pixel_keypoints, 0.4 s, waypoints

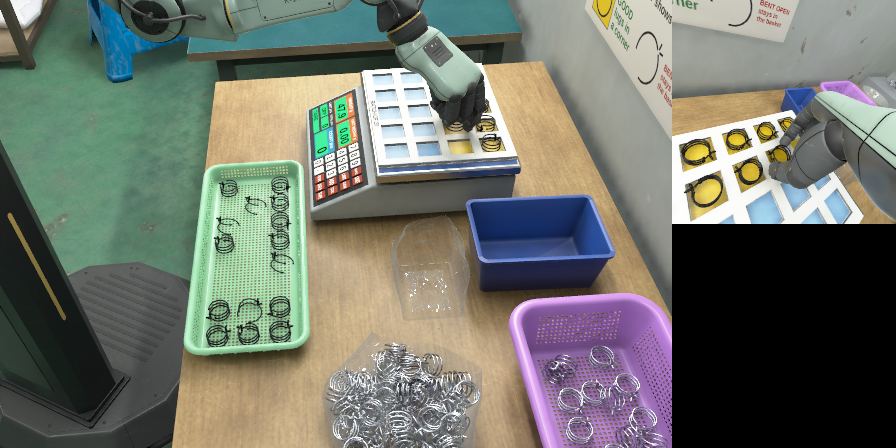R 199 -179 1124, 17 59 79, 69 50 -53, 15, tips 20 33 149, 20 81 150, 8 53 78, -13 51 70. Base. Camera 822, -4 -70 -71

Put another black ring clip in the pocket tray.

R615252498609329500628344497t501496500i500503500m500500506r500499505 B500500500
